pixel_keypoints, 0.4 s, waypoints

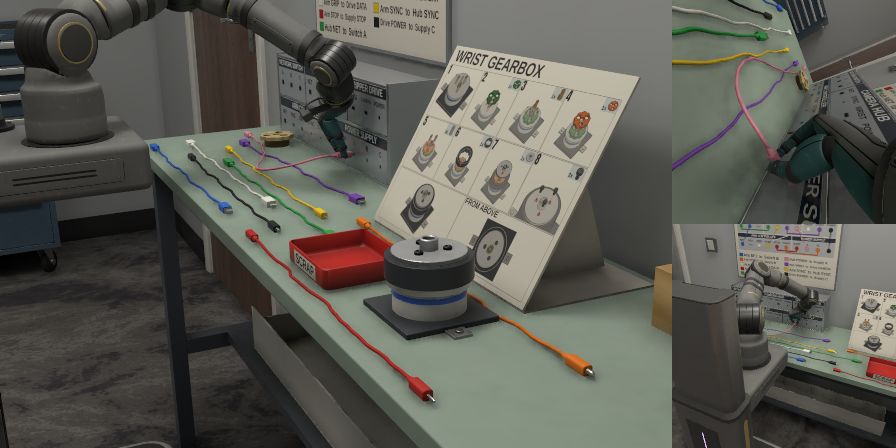R 10 -139 1730, 34 86 39, -36 -26 90, 1, tips 12 28 104, 13 48 106, 5 38 53. Base. Camera 1224, -4 -95 -30

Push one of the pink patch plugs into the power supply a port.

R485305501507392502504390499t502517495i503482493m500500500 B500500500
